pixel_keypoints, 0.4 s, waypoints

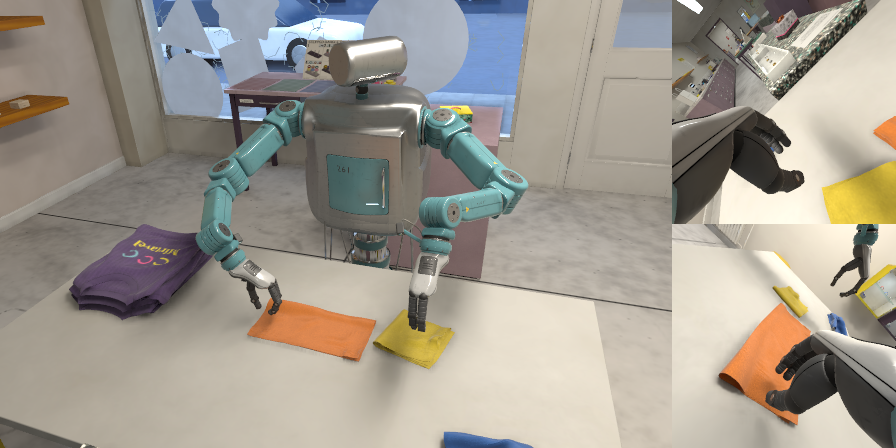R -181 211 1243, 7 88 47, 91 13 -39, 27, tips 15 26 125, 21 68 126, 4 68 125. L 177 194 1018, 4 88 47, 33 -46 82, 39, tips 15 -20 124, 21 -74 125, 4 -75 126. Base. Camera 1618, -4 -88 -48

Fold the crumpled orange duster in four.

R425572511423628510440632512t500500500i500500500m500500500 L585565500585622503579650498t500500500i500500500m500500500
